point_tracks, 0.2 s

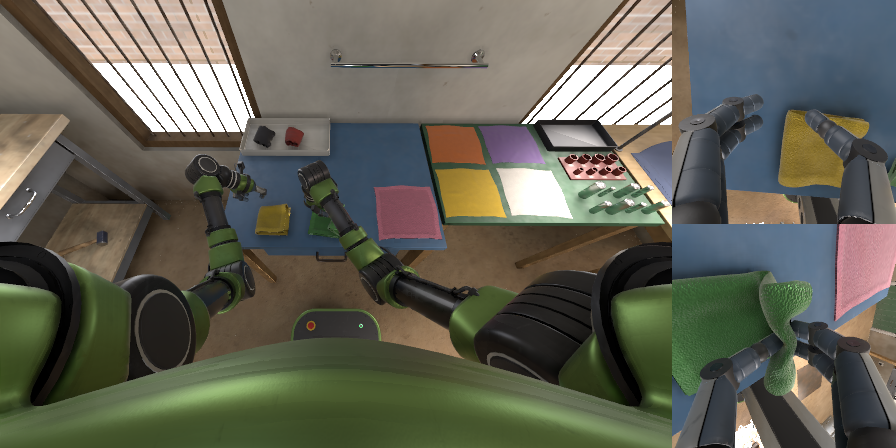R 1 -30 849, 55 44 71, 82 -15 -54, 5, tips 0 -9 143, 12 13 146, -12 13 146. L -324 -109 878, -1 22 98, 100 -3 2, 42, tips 0 31 146, 12 -29 147, -12 -29 147. Base. Head 0 63. Camera 1575, 0 -45 -89
0: (315.8, 198.7, 0.764)
1: (332.4, 215.6, 0.856)
2: (338.0, 214.5, 0.842)
3: (0.000, -0.009, 0.143)
4: (0.012, 0.013, 0.146)
5: (-0.012, 0.013, 0.146)
10: (240.0, 183.0, 0.761)
11: (260.4, 194.9, 0.879)
12: (244.4, 195.3, 0.878)
13: (0.000, 0.031, 0.146)
14: (0.012, -0.029, 0.147)
15: (-0.012, -0.029, 0.147)
base: (0.000, 0.000, 0.000)
head: (0.001, 1.101)

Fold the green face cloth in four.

0: (308.4, 200.0, 0.776)
1: (328.4, 215.9, 0.861)
2: (332.4, 214.8, 0.849)
3: (0.000, -0.003, 0.140)
4: (0.012, 0.005, 0.143)
5: (-0.012, 0.005, 0.143)
10: (240.1, 183.0, 0.761)
11: (260.5, 194.9, 0.879)
12: (244.4, 195.3, 0.878)
13: (0.000, 0.030, 0.146)
head: (0.003, 1.100)
